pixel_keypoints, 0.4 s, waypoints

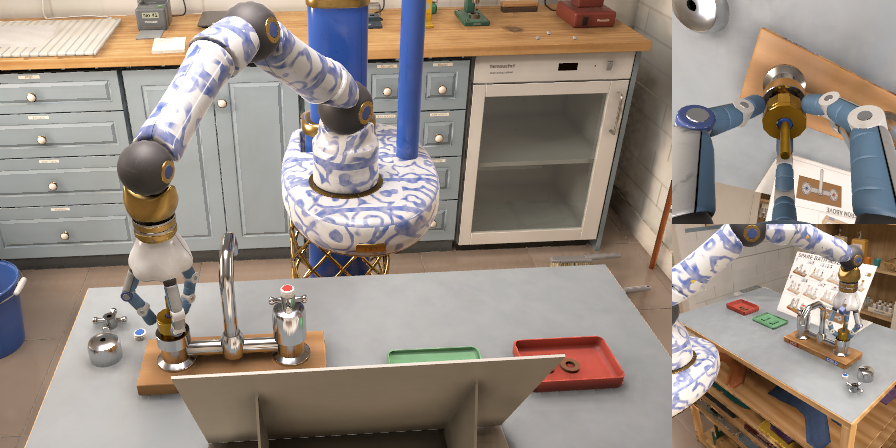R -253 142 1077, 1 86 50, 100 1 -3, 40, tips 0 -28 146, 24 13 146, -24 15 146. Base. Camera 1616, -1 -86 -51

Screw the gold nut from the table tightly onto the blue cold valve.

R324538501318649485350626516t500500500i499499500m500500500 B500500500
